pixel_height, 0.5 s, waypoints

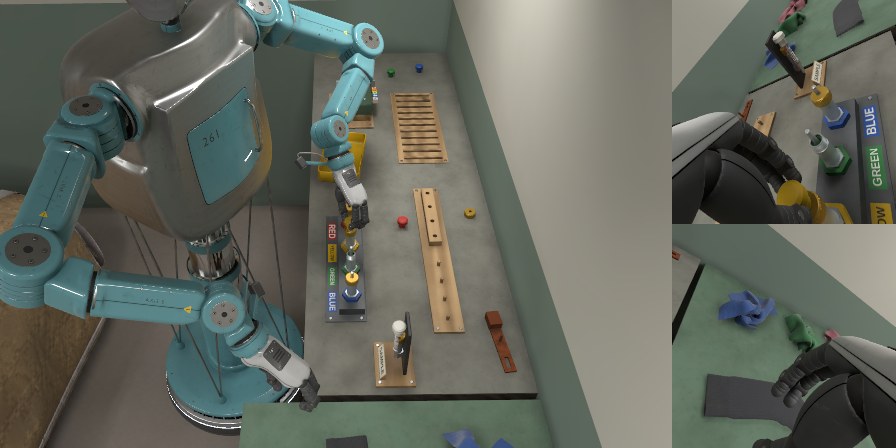R -86 937 525, 0 100 0, 87 0 -50, 42, tips 15 18 124, 24 75 126, 7 76 125. L 25 1017 1027, -2 100 -5, -61 2 79, 19, tips 15 -27 124, 23 -60 125, 6 -61 124. Base. Camera 1139, -1 71 71, 100 1 0

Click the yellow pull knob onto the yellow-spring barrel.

R291392202500500500501t500500500m500500500 L349220123501500500486t504469488i497516495m499513495 B500500500
